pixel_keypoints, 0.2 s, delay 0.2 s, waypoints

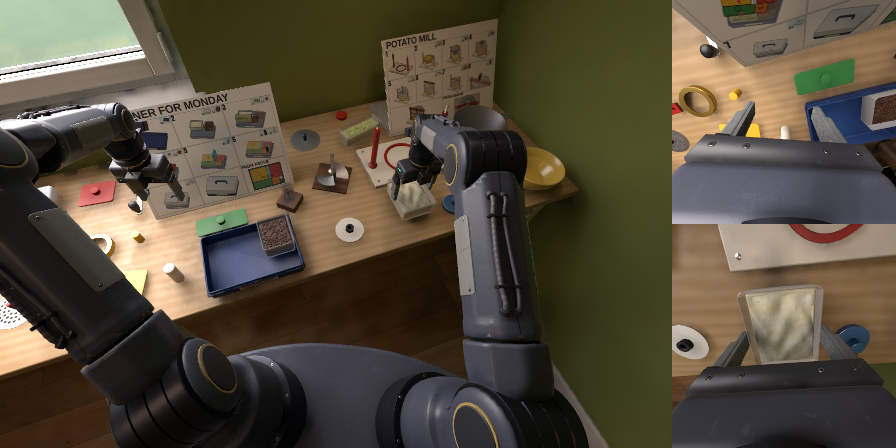R 218 -96 932, 0 54 84, 94 -28 18, 99. L -432 -71 802, 1 55 84, 100 1 -1, 82. Base. Head 5 57. Camera 798, 0 -54 -84

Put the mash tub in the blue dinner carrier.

R597385404568445411602425418 L301405498347456499305456498 E501500
